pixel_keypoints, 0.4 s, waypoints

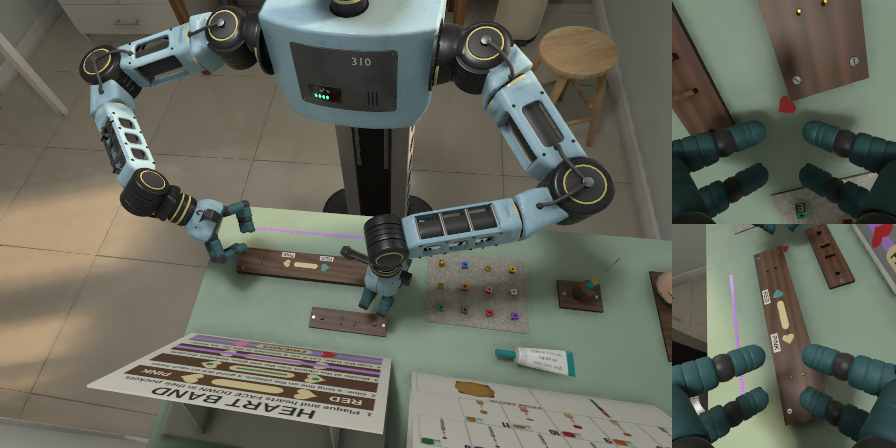R -176 35 877, 77 42 49, -33 91 -26, 23, tips 19 -20 109, 19 19 109, -19 19 109, -19 -19 109. L 103 139 879, 10 51 86, 47 -78 41, 23, tips 19 20 109, 19 -20 109, -19 -19 109, -19 19 109. Base. Camera 862, -10 -50 -86

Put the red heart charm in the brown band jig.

R360487500t500500500i500500500m500500500r500500500 L549567515555588514542615514t500499499i500501499m500501499r500499499 B500500500
